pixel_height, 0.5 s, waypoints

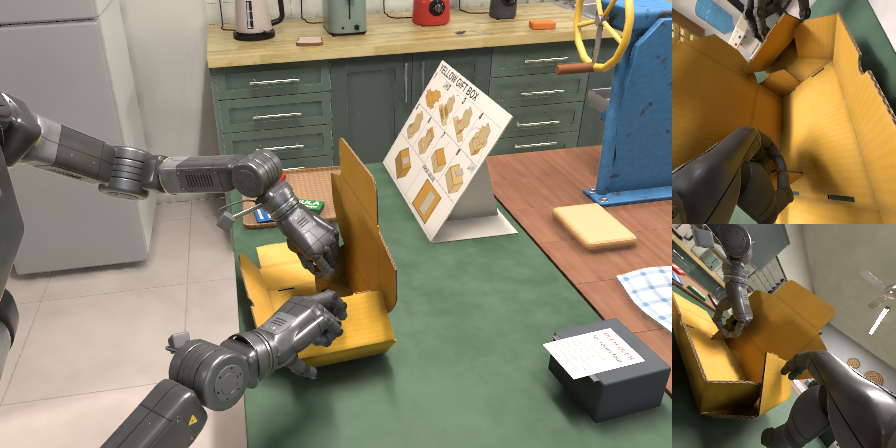R -37 596 716, 48 77 41, 42 -62 67, 76, tips 15 2 125, 23 92 125, 6 93 125, -10 40 66, -21 39 60. L -48 654 968, 22 96 19, -69 2 72, 0, tips 16 -39 105, 19 -53 106, 7 -46 62, -10 -43 56, -22 -42 51. Base. Camera 688, -1 49 87, 100 3 0

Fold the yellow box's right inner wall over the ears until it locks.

R314317095500500500499t500501499i500500500r500500500l500500500 L319274037500500502501t505478484i505520485m500501501r500500500l501500500 B500500500
